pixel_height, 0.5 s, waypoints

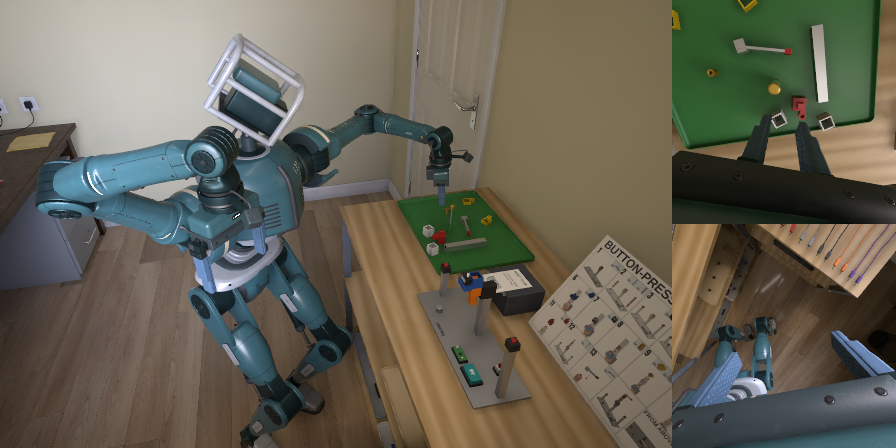R -188 480 602, 0 100 0, -57 0 -82, 110. L 315 765 1271, 11 99 -3, -19 0 -98, 31. Base. Camera 916, -2 56 83, 100 4 0

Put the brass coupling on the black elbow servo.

R235264437 L444191113503512508500 B500500500
